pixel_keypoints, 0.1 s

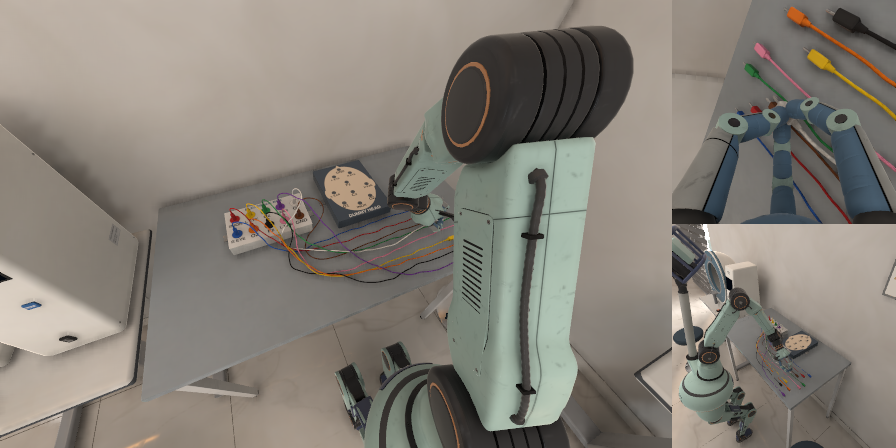R 326 -18 737, 65 23 72, -66 64 39, 2, tips 0 -3 144, 11 4 146, -11 4 146. Base. Head -22 52. Camera 629, 0 -62 -79

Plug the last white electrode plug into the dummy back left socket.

R587472494604485496598491496t500509494i481492488m519492488 B500500500
